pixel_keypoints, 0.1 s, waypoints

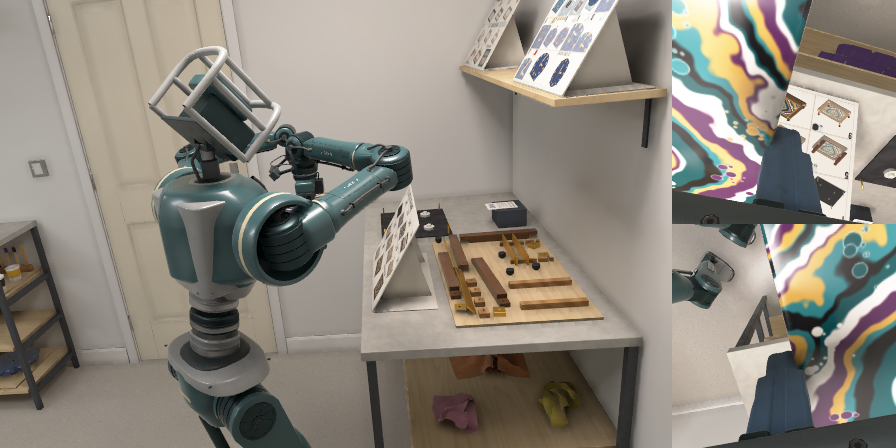R -68 -9 1430, 10 94 33, 4 -33 94, 0. L -61 -94 1673, 44 85 29, 3 -34 94, 0. Base. Camera 770, -11 -94 -33

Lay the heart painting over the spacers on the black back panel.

R469430500474496498474491503 L462405499480453500480456500 B504513501
